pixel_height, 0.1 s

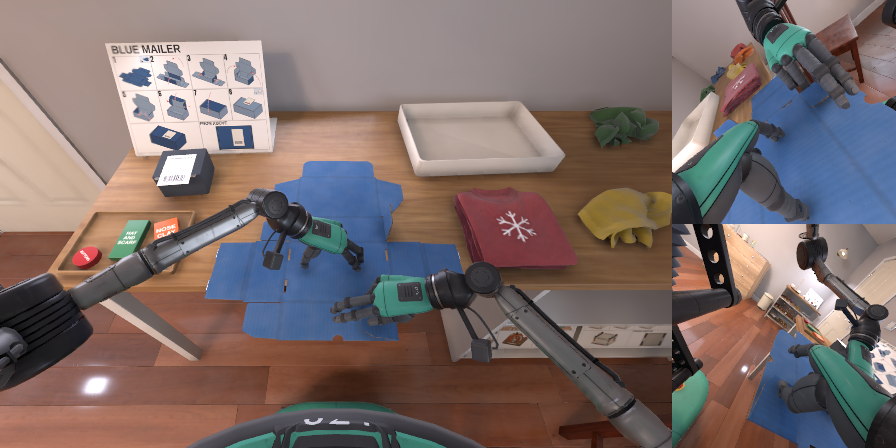R 73 566 202, -33 94 0, -94 -33 2, 59, tips 16 51 119, 23 122 116, 4 127 121, -10 40 66, -21 39 60. L -10 571 332, 3 100 2, -100 3 1, 96, tips 15 12 122, 24 -106 124, 6 -106 126, -10 -40 66, -21 -39 60. Base. Head 0 49. Camera 586, 0 79 62, 100 0 0

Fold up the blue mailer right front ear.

R379312055500502503501t500499500i500500500m500499500r500500500l500500500 L330267000498499504500t501495501i499500500m497498501r500500500l500500500 B500500500 E500499
